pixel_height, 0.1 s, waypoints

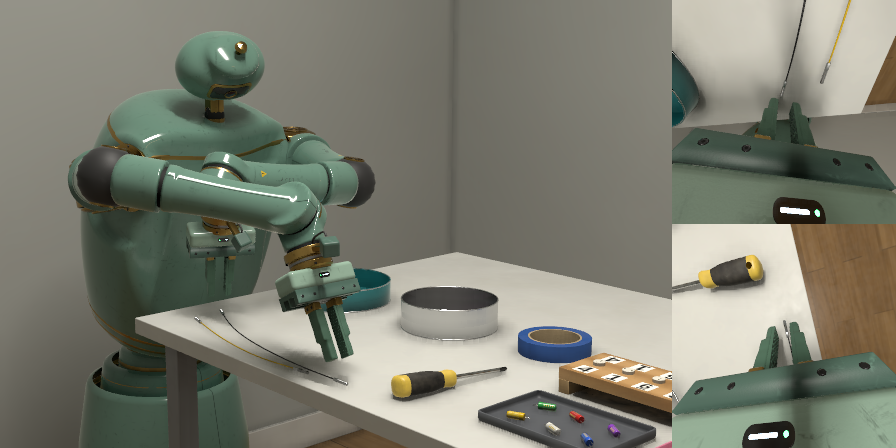R 0 478 1524, 29 88 -37, -79 1 -61, 18. L -206 478 1890, -8 96 27, -96 0 -27, 18. Camera 524, 0 19 98, 100 1 0

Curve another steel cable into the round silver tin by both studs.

R338353042500493499500 L220289044499501500500
